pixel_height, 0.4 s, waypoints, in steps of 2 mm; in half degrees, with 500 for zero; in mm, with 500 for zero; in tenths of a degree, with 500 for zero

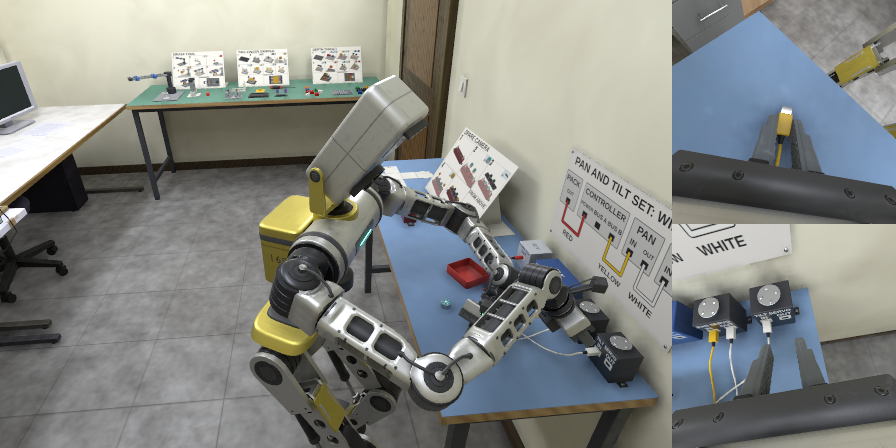R 514 681 669, 64 76 8, 13 0 -99, 28. L 301 811 738, -47 79 -38, -62 0 78, 17. Base. Camera 1627, -1 51 86, 100 2 0

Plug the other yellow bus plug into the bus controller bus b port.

R581333473 L466350414500500500483 B499500500
